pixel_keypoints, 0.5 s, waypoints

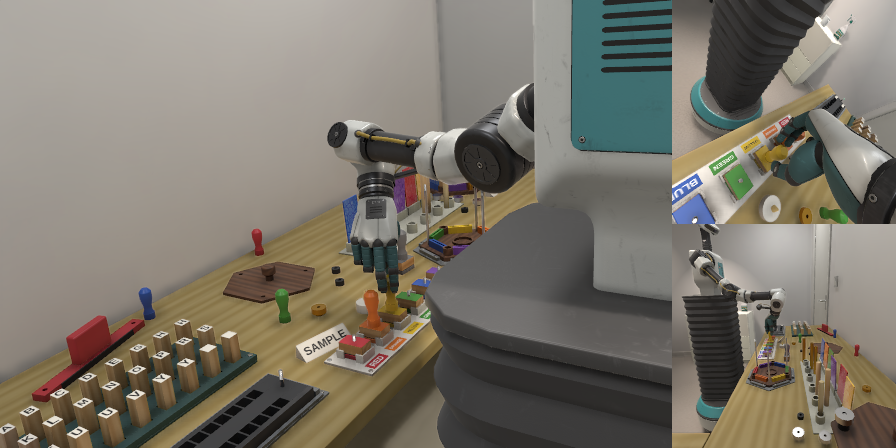R 89 93 1144, 10 94 31, -13 33 -94, 30, tips 15 24 124, 24 69 125, 6 70 125, -10 40 66, -21 39 60. Base. Camera 546, -10 -94 -32

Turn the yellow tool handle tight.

R546480499555575492549587508t500508500i500490500m500492500r500500499l500500500 B500500500
